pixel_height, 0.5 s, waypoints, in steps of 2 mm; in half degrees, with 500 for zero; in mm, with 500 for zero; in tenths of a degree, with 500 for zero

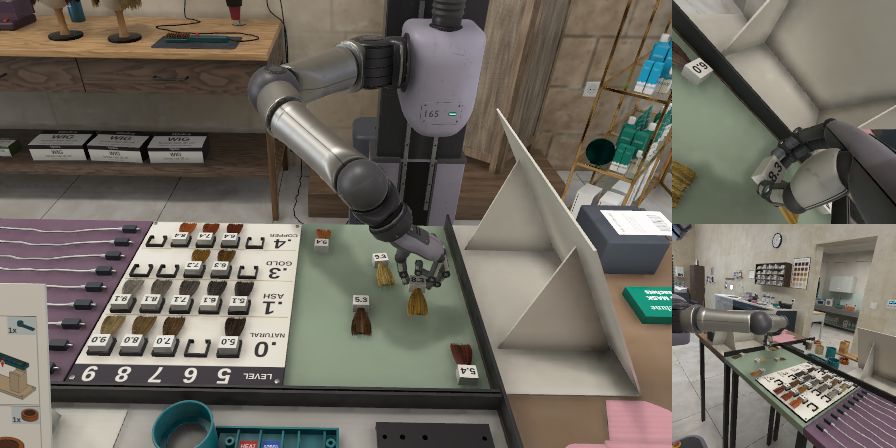R 139 513 573, 0 100 0, 100 0 -8, 23, tips 13 22 104, 20 57 105, 5 56 105, -8 35 50. Base. Camera 1433, 1 58 82, 100 -1 0

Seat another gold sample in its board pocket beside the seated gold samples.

R364291468500591500485t501507498i500498500m500496499r500500500 B500500500
